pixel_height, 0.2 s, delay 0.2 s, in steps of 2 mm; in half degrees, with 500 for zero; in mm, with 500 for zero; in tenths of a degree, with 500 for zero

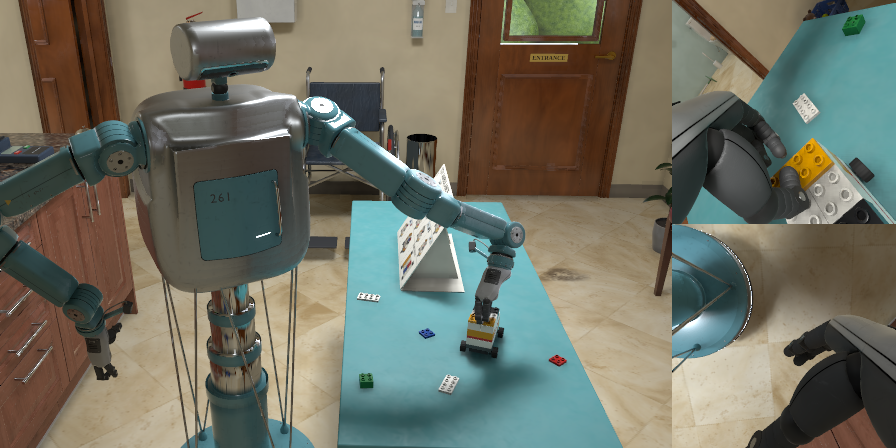R -551 941 1375, 3 55 83, -9 83 -55, 96, tips 15 -12 123, 21 106 124, 4 106 125. L 362 884 1413, -1 100 0, 44 0 90, 5, tips 18 -33 106, 18 -62 108, 6 -44 74. Base. Camera 1707, 0 40 92, 100 0 0

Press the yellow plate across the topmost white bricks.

R114349383t500500500i500500500m500500500 L482324407500500500496t499498500i501504500m500500501 B500500500
